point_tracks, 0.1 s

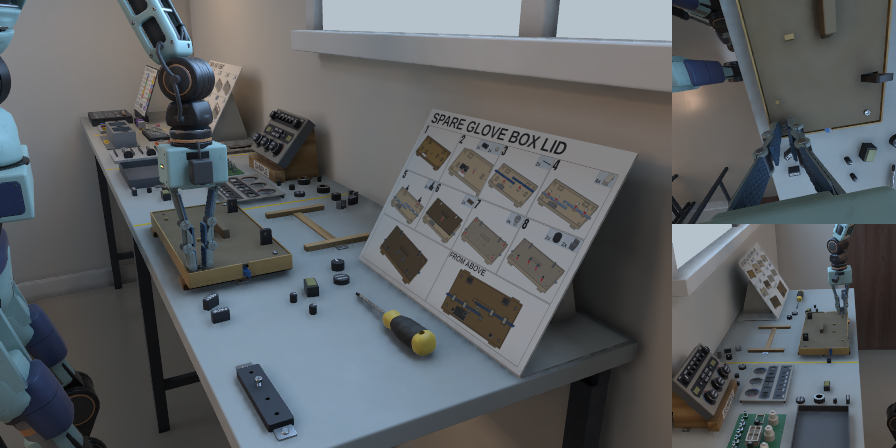R -224 52 965, 0 96 27, 87 -13 48, 13. Base. Camera 422, -1 -94 -33
0: (193.2, 182.8, 0.933)
1: (188.1, 256.6, 0.957)
2: (207.8, 253.4, 0.973)
base: (0.000, 0.000, 0.000)

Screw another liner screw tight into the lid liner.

0: (193.3, 183.4, 0.933)
1: (189.7, 256.9, 0.959)
2: (206.4, 254.2, 0.972)
